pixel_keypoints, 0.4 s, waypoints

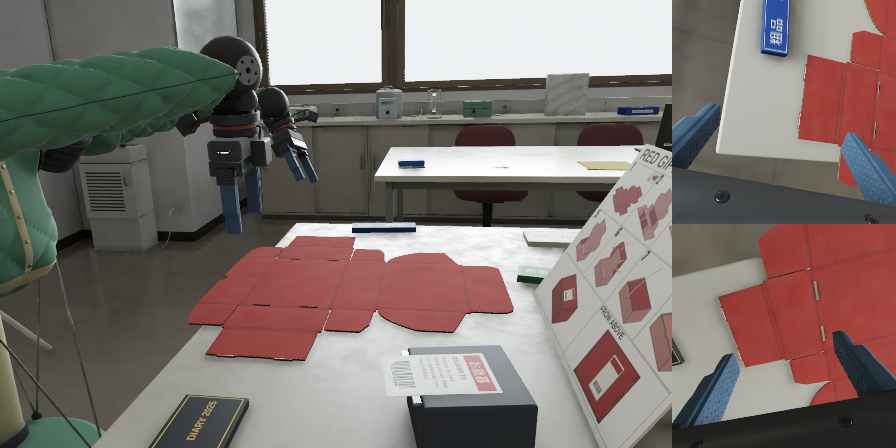R -136 -14 780, 4 94 34, 16 -34 92, 85. L -75 -119 1321, 44 90 -8, -24 4 -97, 110. Base. Camera 1142, -3 -96 -28

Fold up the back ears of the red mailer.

R400365499 L443369497457426492472435493 B500500500
